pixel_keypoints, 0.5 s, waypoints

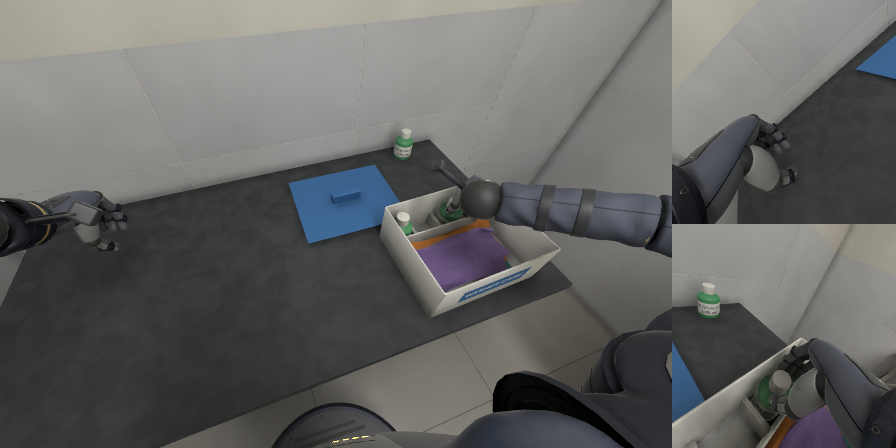R 309 -54 709, -7 35 93, 70 -65 30, 39, tips 15 19 124, 21 74 126, 4 74 126, -13 75 122, -28 77 110. L -400 20 498, -3 53 85, 20 83 -52, 28, tips 15 -25 124, 21 -68 125, 4 -68 126, -12 -69 122, -28 -71 109. Base. Head -15 50. Camera 607, 0 -64 -77

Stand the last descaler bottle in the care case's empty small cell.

R652412449617461459628442456t500500500i500500500m500500500r500500500l500500500 L227454500278534497283497503t500501501i500500500r500500500l500500500 B500500500
